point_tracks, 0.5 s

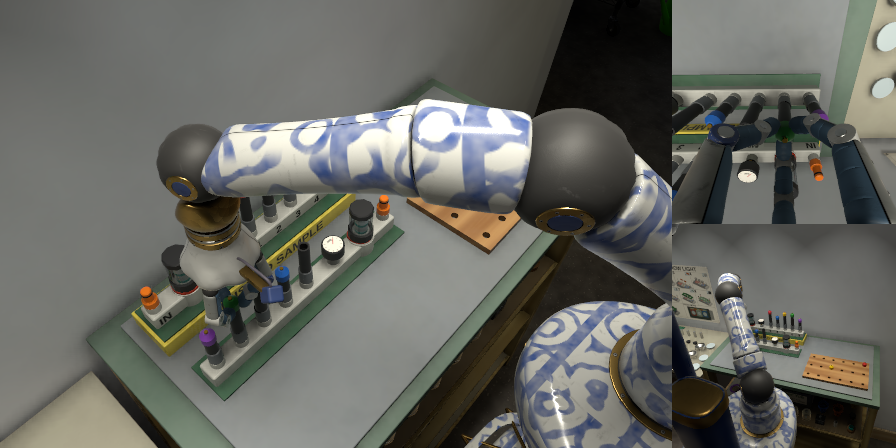R -135 102 722, -1 63 77, -96 22 -20, 13, tips 0 -13 145, 13 7 145, -14 8 145. Base. Camera 770, -1 -64 -77
0: (217.3, 245.4, 0.630)
1: (243.8, 297.8, 0.726)
2: (218.4, 304.1, 0.719)
3: (0.000, -0.013, 0.145)
4: (0.013, 0.007, 0.145)
5: (-0.014, 0.008, 0.145)
base: (0.000, 0.000, 0.000)

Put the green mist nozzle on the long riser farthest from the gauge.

0: (215.4, 244.1, 0.628)
1: (245.4, 296.3, 0.724)
2: (215.6, 303.9, 0.717)
3: (0.000, -0.017, 0.145)
4: (0.016, 0.009, 0.145)
5: (-0.017, 0.010, 0.145)
